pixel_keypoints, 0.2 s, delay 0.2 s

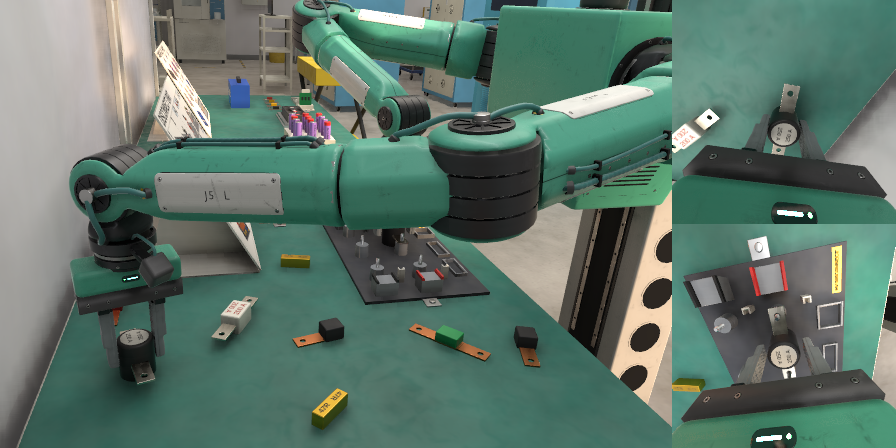R 109 7 1038, -4 92 38, 97 -5 22, 54. L -239 150 662, -4 93 37, -87 15 -46, 41. Base. Camera 1229, 4 -93 -38

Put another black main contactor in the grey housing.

R558366503534460506572459500 L334485554320624556360612545 B500500500
